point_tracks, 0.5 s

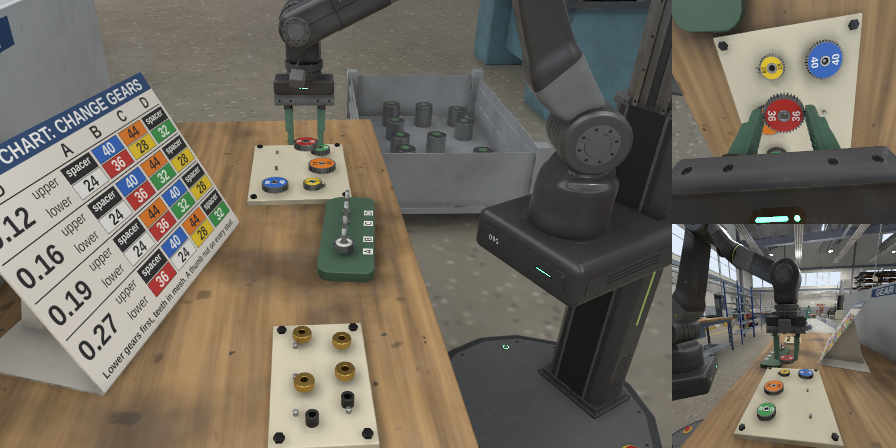R -59 -169 1138, 0 86 51, -100 0 -1, 47. Camera 529, 0 -86 -50
0: (303.2, 76.2, 1.077)
1: (321.7, 136.8, 1.138)
2: (287.6, 136.7, 1.138)

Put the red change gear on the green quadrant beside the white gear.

0: (326.0, 100.1, 0.957)
1: (342.7, 167.1, 1.016)
2: (309.9, 165.9, 1.020)
